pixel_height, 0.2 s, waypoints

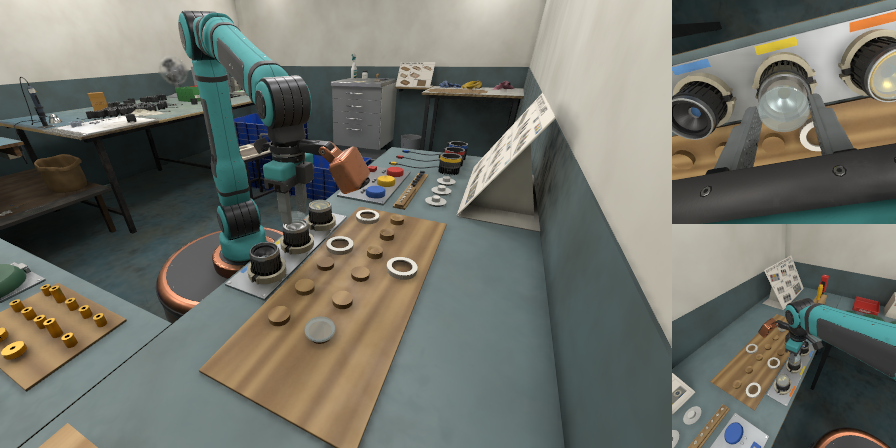R -97 306 596, 0 100 0, 45 0 89, 47. Camera 391, -1 49 87, 100 2 0

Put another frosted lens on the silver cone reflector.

R294218069500501500490
